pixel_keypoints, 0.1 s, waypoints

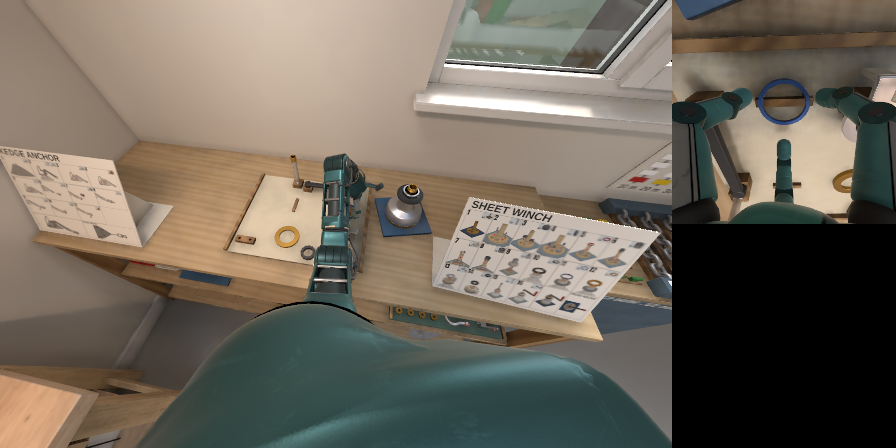R 51 -67 831, 0 57 82, -67 61 -42, 75, tips 0 -46 152, 40 23 152, -40 23 153. Base. Camera 704, 0 -56 -83

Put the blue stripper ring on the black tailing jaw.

R515445527520468520505487527t500500500i500500500m500500499 B500500500
